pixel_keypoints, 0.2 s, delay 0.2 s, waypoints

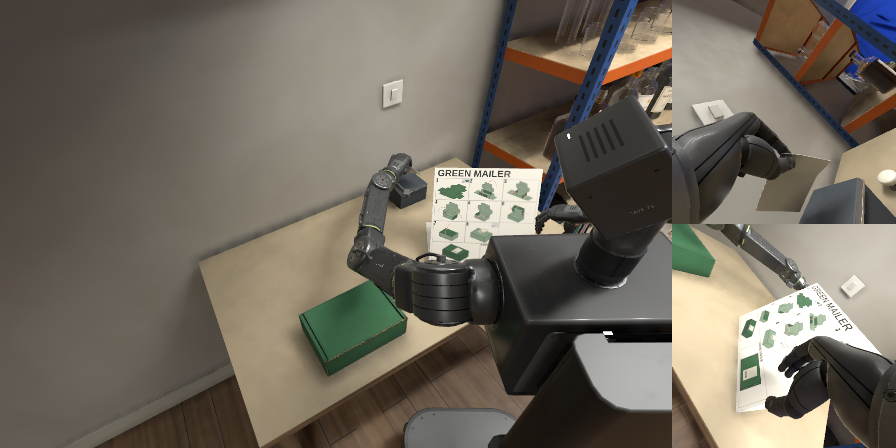R 580 28 976, -3 66 75, -74 -52 43, 35, tips 13 15 104, 17 63 105, 4 63 105, -11 64 102, -23 66 92. L 254 -197 1238, 47 1 88, -30 94 14, 0, tips 13 -35 104, 14 -44 105, 5 -38 53, -9 -35 48, -18 -35 43. Base. Camera 1672, -8 -73 -68

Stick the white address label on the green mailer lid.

R733468500t500500500i500499500m500499500r500500500l500501500 L561391483571405485573397485t501491496i502511495m500500501r501501501l500500500 B500500500
